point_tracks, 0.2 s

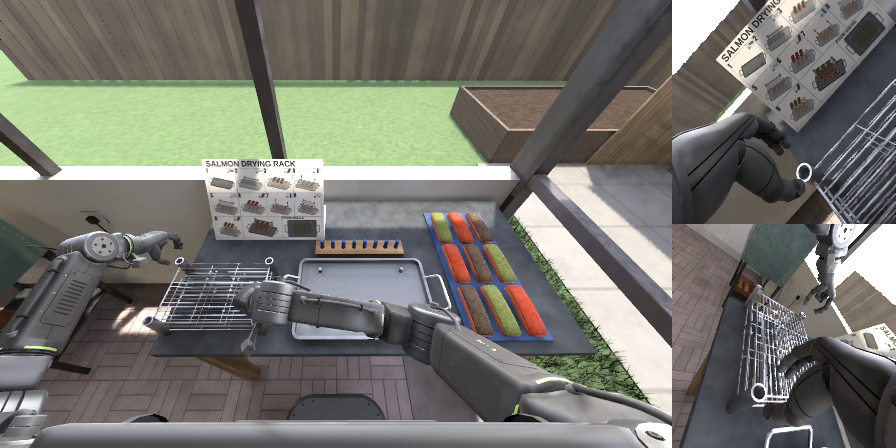R -203 219 552, -4 63 77, -86 -41 29, 39, tips 13 13 104, 20 65 105, 5 65 105, -8 34 56, -18 32 50. L -487 90 667, 1 62 79, -17 78 -61, 39, tips 13 -13 104, 20 -66 105, 5 -65 105, -8 -34 56, -18 -33 50. Base. Head 0 49. Camera 700, 0 -66 -75
0: (238.4, 292.8, 0.460)
1: (261.8, 318.4, 0.543)
2: (243.7, 305.7, 0.561)
3: (0.013, 0.013, 0.104)
4: (0.020, 0.065, 0.105)
5: (0.005, 0.065, 0.105)
6: (-0.008, 0.034, 0.056)
7: (-0.018, 0.032, 0.050)
10: (143.8, 229.1, 0.572)
11: (165.0, 262.0, 0.649)
12: (177.2, 244.8, 0.685)
13: (0.013, -0.013, 0.104)
14: (0.020, -0.066, 0.105)
15: (0.005, -0.065, 0.105)
16: (-0.008, -0.034, 0.056)
17: (-0.018, -0.033, 0.050)
base: (0.000, 0.000, 0.000)
head: (-0.001, 0.849)

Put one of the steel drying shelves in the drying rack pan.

0: (234.9, 295.0, 0.456)
1: (258.7, 320.5, 0.540)
2: (240.5, 307.7, 0.557)
3: (0.013, 0.014, 0.104)
4: (0.020, 0.066, 0.105)
6: (-0.008, 0.034, 0.055)
7: (-0.017, 0.032, 0.050)
10: (143.1, 228.9, 0.573)
11: (164.2, 261.7, 0.649)
12: (176.5, 244.6, 0.685)
13: (0.013, -0.014, 0.104)
16: (-0.009, -0.034, 0.055)
